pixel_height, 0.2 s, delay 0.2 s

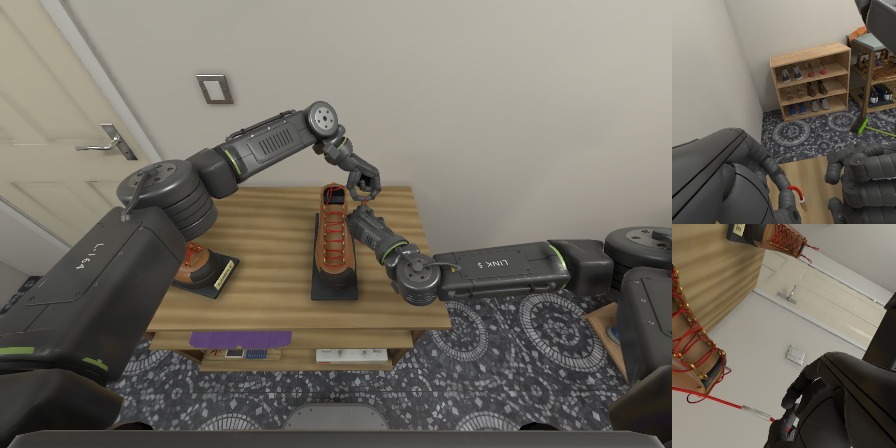R 70 418 376, 18 24 95, -97 -12 21, 5, tips 15 26 91, 15 53 91, 5 36 62, -9 34 56, -18 33 50. L 67 411 408, 6 89 -45, -96 -7 -28, 0, tips 15 -33 91, 16 -42 92, 6 -37 55, -8 -36 48, -18 -34 44. Base. Head 0 50. Camera 718, 0 77 64, 100 0 0

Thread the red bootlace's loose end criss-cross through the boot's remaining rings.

R363213292507496486501t500500500i500500500m500500500r500500499l500500500 L363200311518518514501t501495498i501505497m500500500r500500500l501501501 B500500500 E500500
